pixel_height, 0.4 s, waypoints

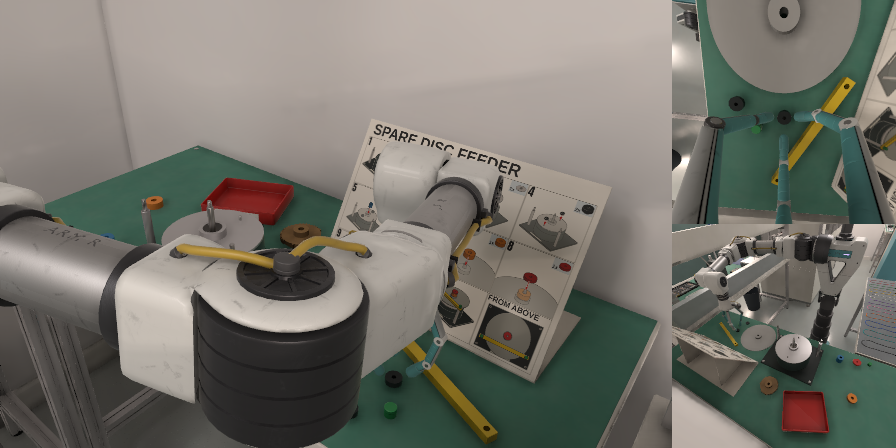R 87 583 599, 0 100 0, 89 0 46, 36, tips 0 -25 200, 21 12 200, -21 12 200. Base. Camera 627, 0 51 86, 100 0 0

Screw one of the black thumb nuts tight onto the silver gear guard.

R393375016500500500501t500500500i500500500m500500500 B499500500
